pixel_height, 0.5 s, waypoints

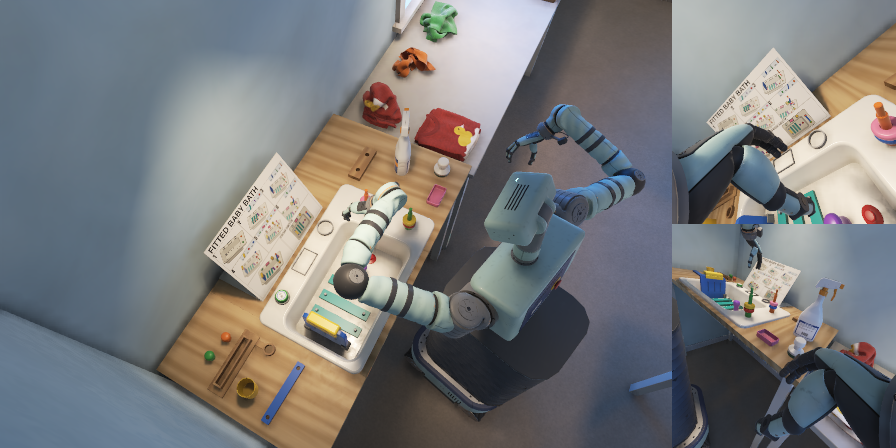R 547 1388 961, -11 90 -42, -97 0 24, 56, tips 13 5 105, 18 73 105, 4 73 106. L -23 1307 709, 0 100 -1, 97 0 -24, 64, tips 12 -1 105, 18 -77 105, 3 -77 105. Base. Camera 1597, -7 88 47, 100 8 0

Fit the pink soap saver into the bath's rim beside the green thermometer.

R519160209500500500501t500500500i500500500 L400193275500513499501t500500500i500500500m500500500 B500500500
